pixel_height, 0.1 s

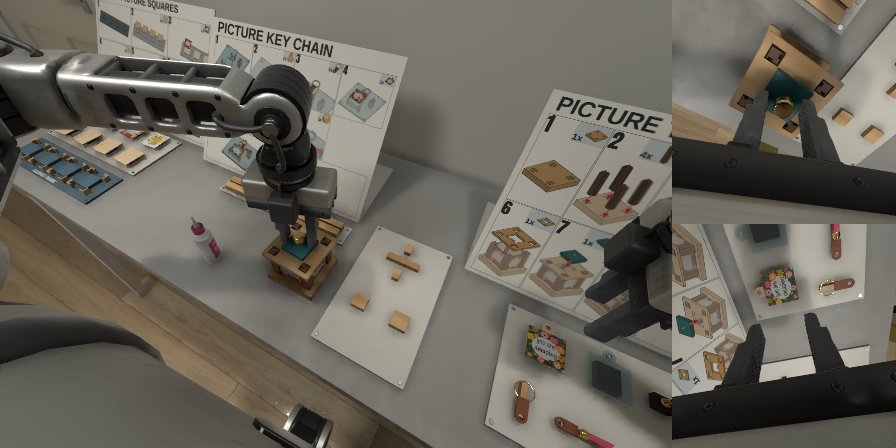R 294 317 139, -1 100 0, -49 0 -87, 40. L -57 363 282, 0 100 0, 98 0 -19, 31. Base. Head 25 50. Camera 458, 0 77 64, 100 0 0

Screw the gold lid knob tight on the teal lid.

R600310141 L298234096500444500500 B500500500 E500500
